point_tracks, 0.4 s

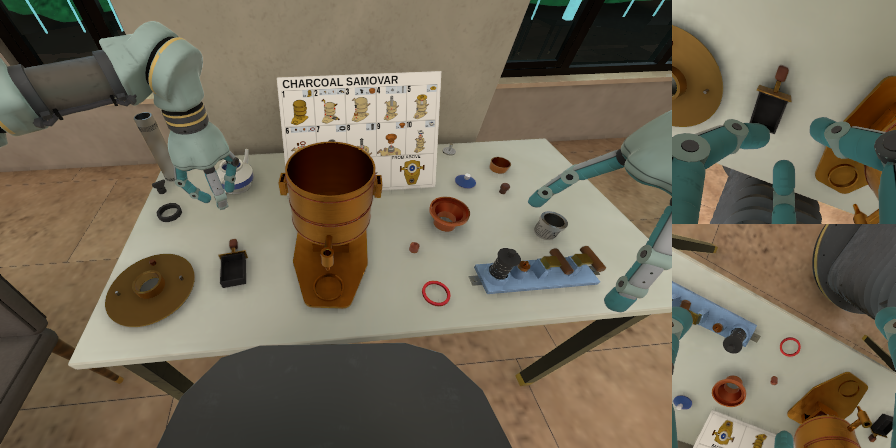R 306 16 337, 0 67 74, -100 7 -6, 142, tips 0 -82 147, 71 41 147, -71 41 147. L -226 -52 573, 0 68 74, 46 -65 60, 33, tips 0 31 145, 18 -11 144, -18 -11 144. Base. Camera 572, 0 -67 -74
0: (704.9, 145.5, 0.249)
1: (674.4, 232.5, 0.342)
2: (538.7, 243.0, 0.332)
3: (0.000, -0.082, 0.147)
4: (0.071, 0.041, 0.147)
5: (-0.071, 0.041, 0.147)
10: (195.1, 140.3, 0.485)
11: (225.9, 187.6, 0.589)
12: (206.7, 204.1, 0.558)
13: (0.000, 0.031, 0.145)
14: (0.018, -0.011, 0.144)
15: (-0.018, -0.011, 0.144)
base: (0.000, 0.000, 0.000)

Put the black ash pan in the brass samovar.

0: (704.9, 145.4, 0.249)
1: (674.4, 232.4, 0.343)
2: (538.8, 242.9, 0.333)
10: (199.7, 160.4, 0.530)
11: (224.9, 198.6, 0.639)
12: (212.8, 219.5, 0.598)
13: (0.000, 0.029, 0.146)
14: (0.025, -0.015, 0.147)
15: (-0.025, -0.014, 0.147)
